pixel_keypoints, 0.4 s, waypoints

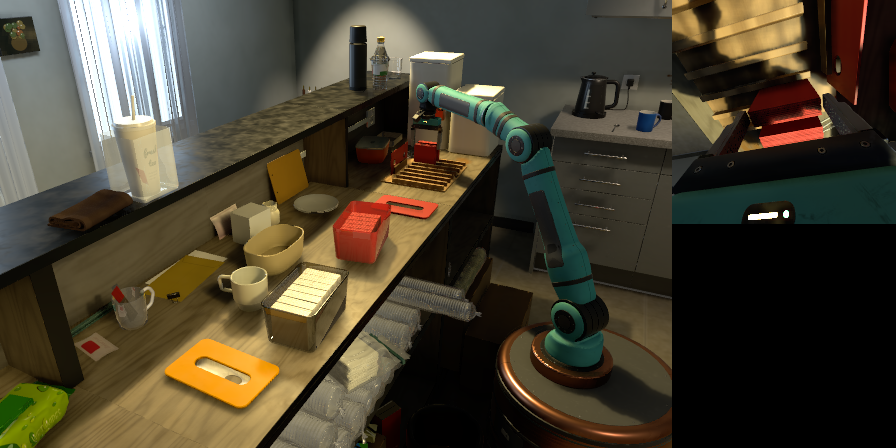R 385 -338 2268, 2 90 43, -88 -18 43, 102. Base. Camera 774, -2 -90 -43

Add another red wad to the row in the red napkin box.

R590343501602387502575380501 B500500500
